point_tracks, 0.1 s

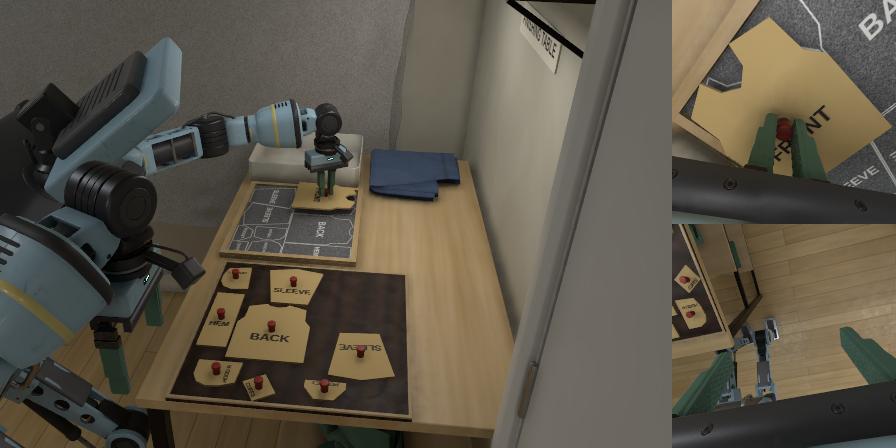R -244 153 742, -3 86 50, -7 50 -86, 110. L -28 -92 1673, -3 86 50, -90 19 -38, 16. Base. Camera 809, 3 -86 -50
0: (122.9, 266.5, 0.681)
1: (154.3, 313.8, 0.798)
2: (117.2, 385.9, 0.686)
10: (325.8, 149.9, 1.612)
11: (319.1, 190.9, 1.666)
12: (330.8, 188.7, 1.679)
base: (0.000, 0.000, 0.000)

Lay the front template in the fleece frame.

0: (122.7, 266.4, 0.681)
1: (154.1, 313.7, 0.798)
2: (117.0, 385.8, 0.686)
10: (326.2, 152.6, 1.614)
11: (322.0, 193.0, 1.671)
12: (328.6, 191.8, 1.678)
